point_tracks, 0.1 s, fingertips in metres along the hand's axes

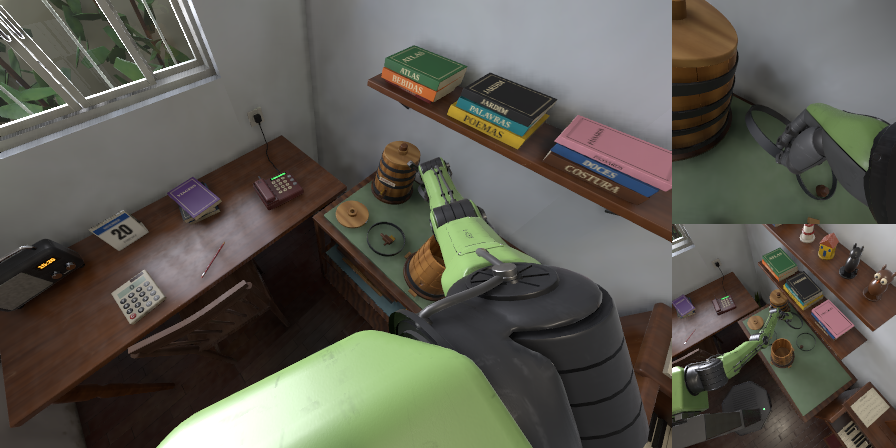R 365 -103 917, -6 59 81, 84 -41 37, 0, tips 16 42 123, 24 53 125, 6 54 126, -10 43 56. Base. Camera 1663, 0 -54 -84
0: (440.4, 174.0, 0.821)
1: (425.5, 197.9, 0.914)
2: (429.0, 196.1, 0.921)
3 thumb: (0.016, 0.042, 0.123)
4 index: (0.024, 0.053, 0.125)
5 middle: (0.006, 0.054, 0.126)
6 ring: (-0.010, 0.043, 0.056)
base: (0.000, 0.000, 0.000)

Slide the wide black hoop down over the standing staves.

0: (444.3, 180.0, 0.825)
1: (431.6, 203.1, 0.920)
2: (434.8, 200.6, 0.927)
3 thumb: (0.022, 0.077, 0.102)
4 index: (0.017, 0.030, 0.113)
5 middle: (0.004, 0.030, 0.109)
